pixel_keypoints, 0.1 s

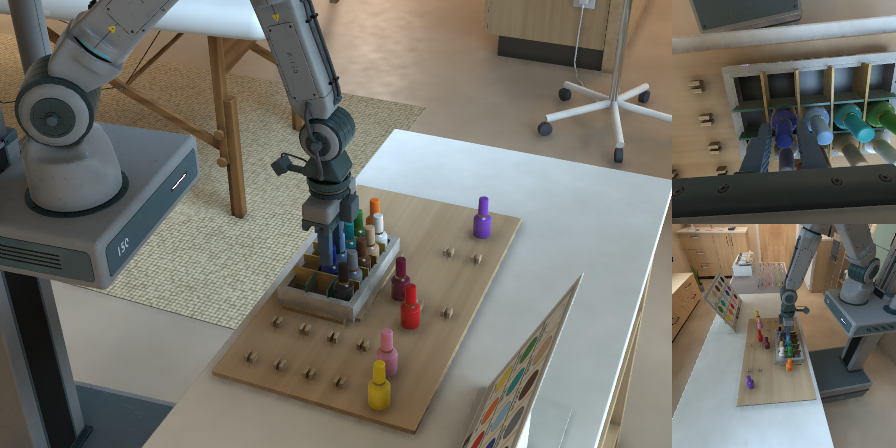R -8 47 1632, 2 83 56, 40 -52 75, 26. Base. Camera 1043, -3 -83 -56

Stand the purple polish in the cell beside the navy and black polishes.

R492435494488539494500516494 B500500500
